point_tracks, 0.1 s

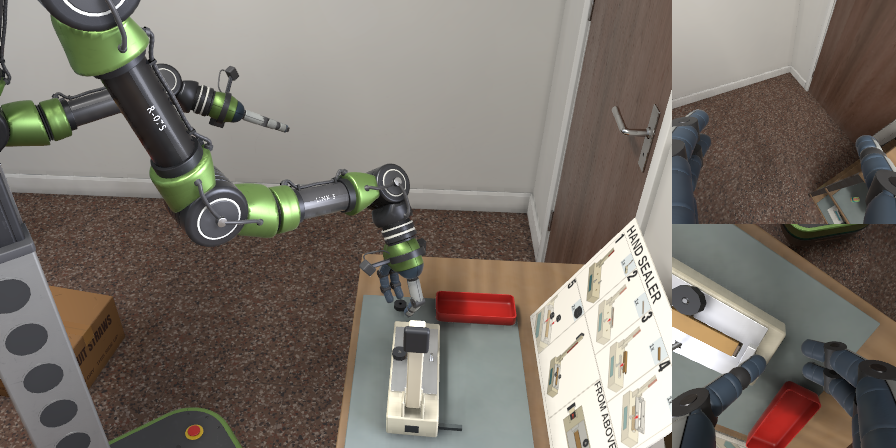R 126 148 1303, 3 80 61, -49 -52 70, 31, tips 0 -25 146, 12 24 146, -12 24 147. L -173 -235 1510, 54 7 84, 77 36 -52, 126, tips 0 75 145, 12 -74 147, -12 -74 147. Base. Camera 1010, -3 -80 -60
0: (402.4, 252.3, 1.230)
1: (408.2, 308.6, 1.285)
2: (393.3, 292.7, 1.321)
3: (0.000, -0.025, 0.146)
4: (0.012, 0.024, 0.146)
5: (-0.012, 0.024, 0.147)
10: (220.2, 105.7, 1.409)
11: (281.0, 126.5, 1.472)
12: (234.0, 108.2, 1.548)
13: (0.000, 0.075, 0.145)
14: (0.012, -0.074, 0.147)
15: (-0.012, -0.074, 0.147)
base: (0.000, 0.000, 0.000)

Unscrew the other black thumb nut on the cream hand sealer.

0: (402.1, 267.0, 1.199)
1: (402.2, 325.8, 1.250)
2: (398.0, 306.5, 1.291)
3: (0.000, -0.024, 0.146)
5: (-0.012, 0.023, 0.147)
10: (220.1, 105.8, 1.409)
11: (280.9, 126.5, 1.472)
12: (233.9, 108.2, 1.548)
